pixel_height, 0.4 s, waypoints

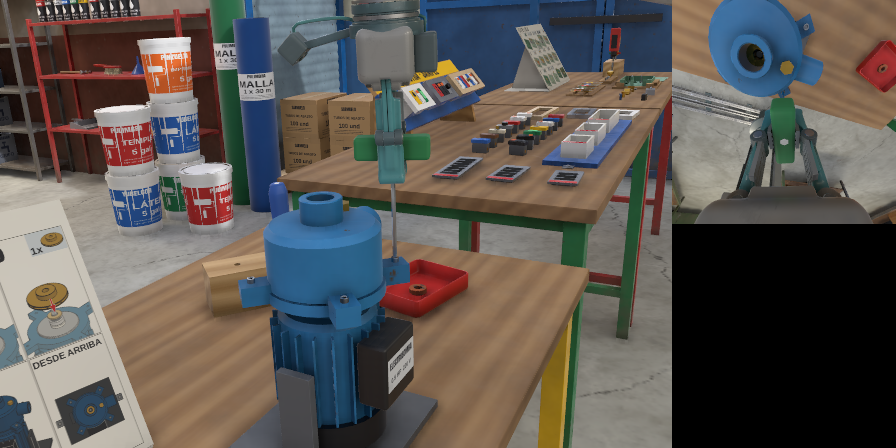R 50 146 628, 2 100 2, 16 -2 99, 20. Base. Camera 451, -2 31 95, 100 5 0

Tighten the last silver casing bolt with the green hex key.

R391158311500401500492 B500500500
